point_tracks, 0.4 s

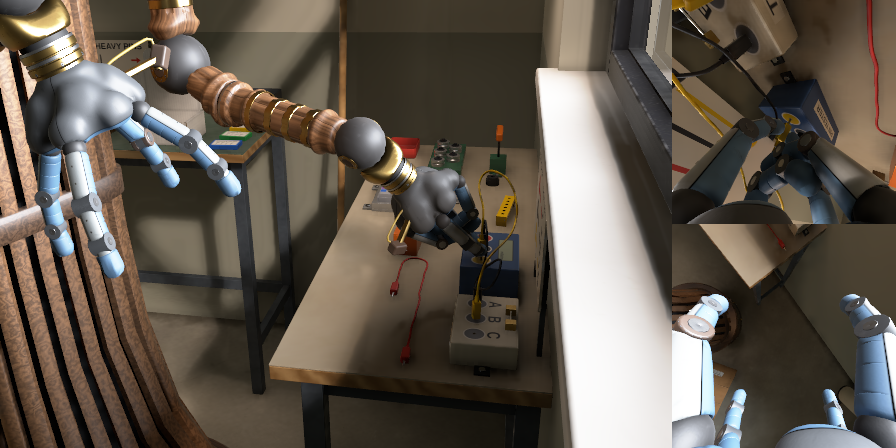R -221 -12 858, 38 84 40, -7 45 -89, 195, tips 0 -110 179, 109 0 179, 0 109 179, -109 0 179. L 242 32 1296, 72 57 39, -68 70 24, 0, tips 0 -26 138, 14 2 179, 0 24 97, -13 2 179. Camera 1507, -4 -91 -40
0: (88.1, 119.4, 0.810)
1: (166.9, 175.4, 0.953)
2: (109.9, 259.8, 0.762)
3: (0.000, -0.110, 0.179)
4: (0.109, 0.000, 0.179)
5: (0.000, 0.109, 0.179)
6: (-0.109, 0.000, 0.179)
10: (428.2, 201.6, 1.249)
11: (471.0, 245.7, 1.298)
12: (479.3, 237.8, 1.293)
13: (0.000, -0.026, 0.138)
14: (0.014, 0.002, 0.179)
15: (0.000, 0.024, 0.097)
16: (-0.013, 0.002, 0.179)

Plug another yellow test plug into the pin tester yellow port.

0: (88.3, 119.3, 0.810)
1: (167.0, 175.4, 0.953)
2: (110.0, 259.6, 0.762)
10: (428.6, 204.6, 1.251)
11: (471.3, 248.5, 1.301)
12: (479.6, 240.6, 1.296)
13: (0.000, -0.034, 0.122)
14: (0.001, 0.001, 0.172)
15: (0.000, 0.024, 0.107)
16: (0.000, 0.002, 0.172)
